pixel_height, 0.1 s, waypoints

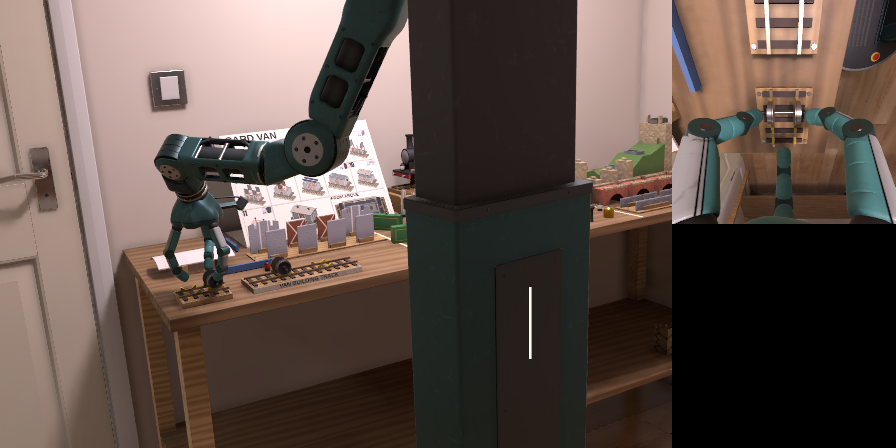R -284 380 1259, 0 100 0, -8 0 -100, 57, tips 0 -37 152, 32 18 153, -32 18 152. Base. Camera 436, -2 24 97, 100 7 0

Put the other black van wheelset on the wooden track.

R203271053500500500501t500500500i500500500m500500500
